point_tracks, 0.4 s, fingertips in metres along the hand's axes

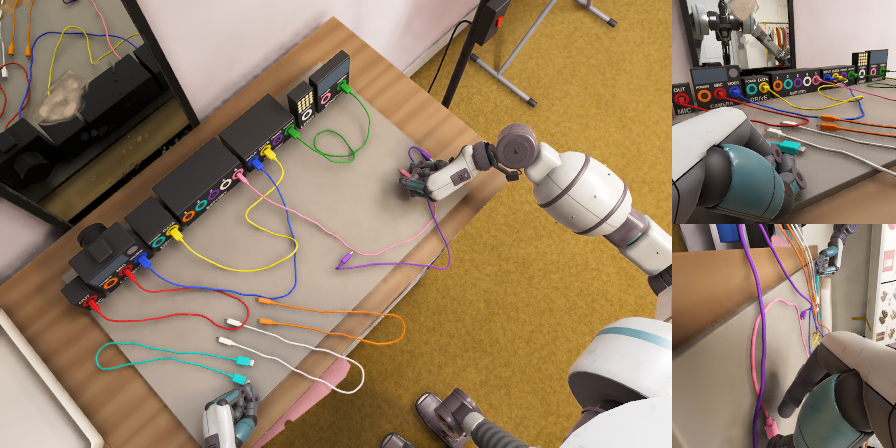R 179 -119 1154, -60 -25 76, -63 73 -27, 10, tips 21 36 153, 23 79 155, 8 54 93. L -188 372 1037, 29 -21 93, 53 85 2, 0, tips 46 -81 125, 29 -56 79, 7 -50 80. Base. Camera 1095, 0 -31 -95
0: (449.1, 182.4, 1.063)
1: (413.5, 168.9, 1.158)
2: (406.2, 177.7, 1.150)
3 thumb: (0.021, 0.036, 0.153)
4 index: (0.023, 0.079, 0.155)
5 middle: (0.008, 0.054, 0.093)
10: (218.8, 429.9, 0.925)
11: (250.2, 399.7, 1.037)
12: (245.2, 391.9, 1.037)
13 thumb: (0.046, -0.081, 0.125)
14 index: (0.029, -0.056, 0.079)
15 middle: (0.007, -0.050, 0.080)
base: (0.000, 0.000, 0.000)

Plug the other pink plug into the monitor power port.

0: (447.2, 184.0, 1.073)
1: (412.3, 170.5, 1.169)
2: (404.9, 179.3, 1.161)
3 thumb: (0.021, 0.038, 0.153)
5 middle: (0.008, 0.054, 0.092)
10: (219.1, 429.5, 0.936)
11: (250.7, 399.3, 1.047)
12: (245.7, 391.7, 1.047)
13 thumb: (0.043, -0.080, 0.126)
15 middle: (0.007, -0.049, 0.082)
